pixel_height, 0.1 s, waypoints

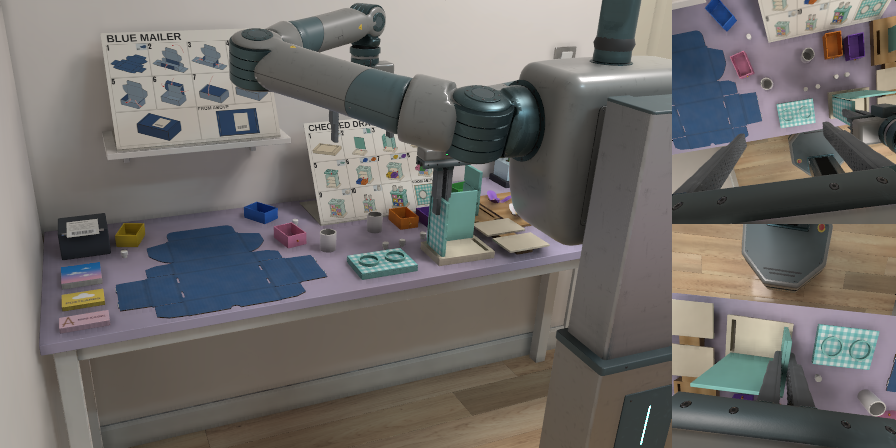R 272 626 1562, 0 100 0, -95 0 -31, 9. L 69 424 1527, 0 100 0, 95 0 33, 128. Base. Camera 762, 1 39 92, 100 -1 0

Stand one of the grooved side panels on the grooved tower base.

R439209134501500501491 L362133338500500500500 B500499500
